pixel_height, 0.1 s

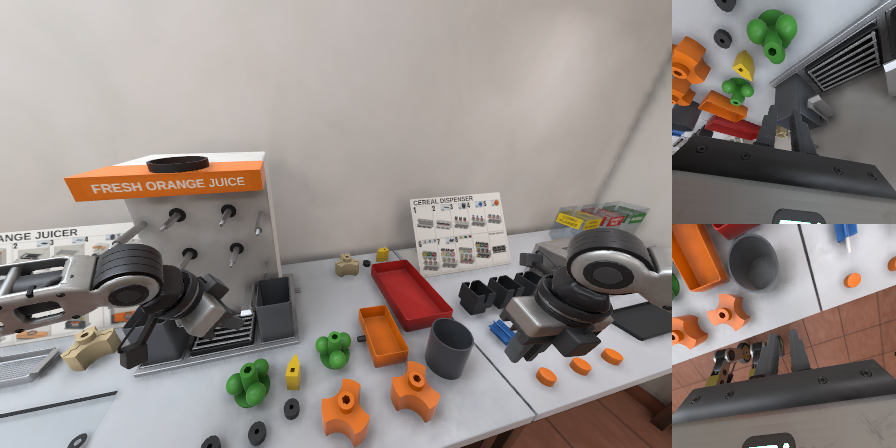R 310 354 250, -2 99 15, 100 0 10, 15. L -201 353 318, 25 86 45, -76 -11 64, 18. Base. Camera 544, 0 42 91, 100 0 0

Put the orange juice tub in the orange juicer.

R520351191 L241322192487474479500 B500500500
